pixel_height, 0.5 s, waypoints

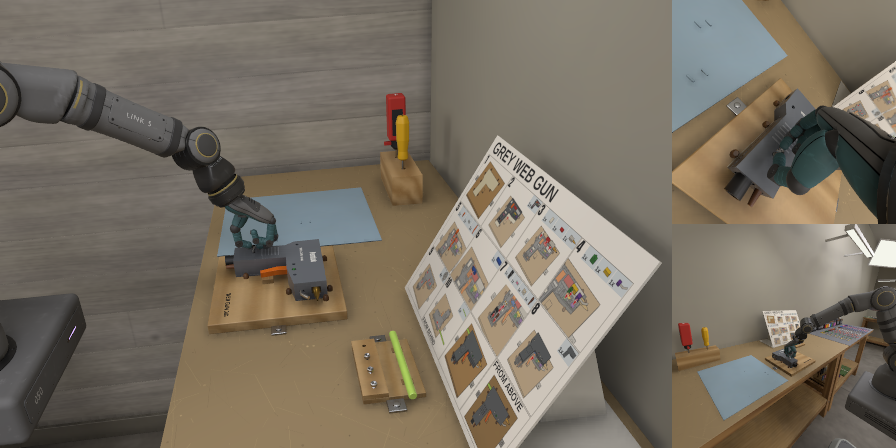R -176 481 941, -17 99 -2, 98 17 10, 1, tips 14 28 90, 15 47 92, 5 37 61. Base. Camera 535, -2 42 91, 100 6 0

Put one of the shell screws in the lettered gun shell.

R255251052501500491499t500500500i500500500m500500500 B500500500
